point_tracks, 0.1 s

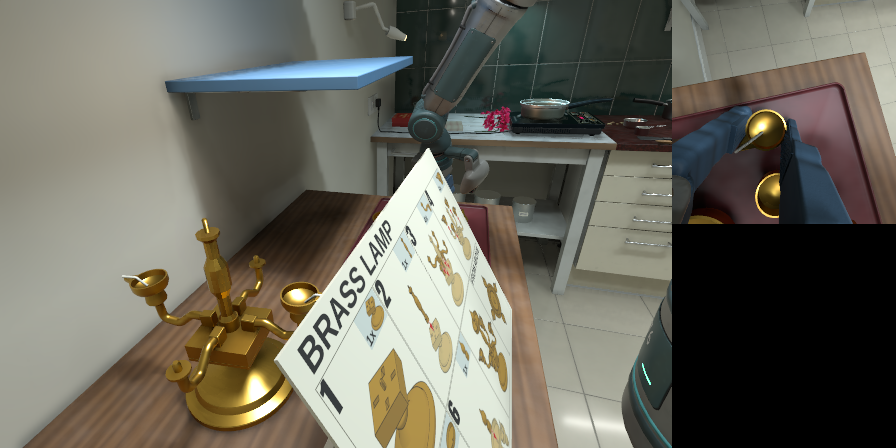R 279 -47 914, 34 70 63, 66 31 -69, 41. Base. Camera 412, -5 -89 -45
0: (437.3, 166.8, 0.838)
1: (434.7, 201.2, 0.935)
2: (455.5, 207.7, 0.893)
base: (0.000, 0.000, 0.000)

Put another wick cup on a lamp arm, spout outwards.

0: (437.2, 165.4, 0.837)
1: (436.2, 200.5, 0.930)
2: (453.7, 205.9, 0.895)
